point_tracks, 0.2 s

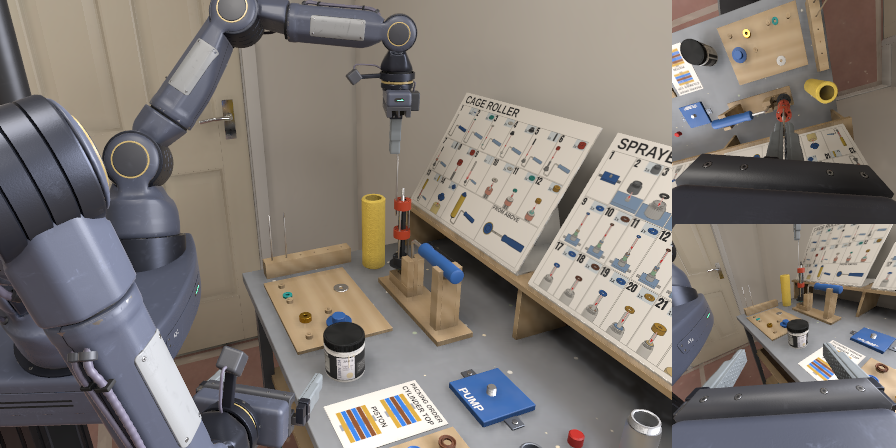R -85 207 703, 25 -15 96, 97 7 -24, 110. L 122 -159 1080, 1 92 40, 1 -40 92, 2. Base. Camera 1424, -3 -92 -40
0: (234.0, 422.1, 0.588)
1: (228.1, 369.9, 0.719)
2: (318.6, 383.6, 0.688)
10: (395.8, 87.1, 1.032)
11: (393.2, 144.7, 1.090)
12: (394.2, 147.6, 1.070)
base: (0.000, 0.000, 0.000)

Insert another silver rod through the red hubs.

0: (234.0, 422.0, 0.588)
1: (228.1, 369.8, 0.719)
2: (318.6, 383.6, 0.688)
10: (395.1, 109.2, 1.050)
11: (392.7, 164.8, 1.108)
12: (393.6, 167.8, 1.089)
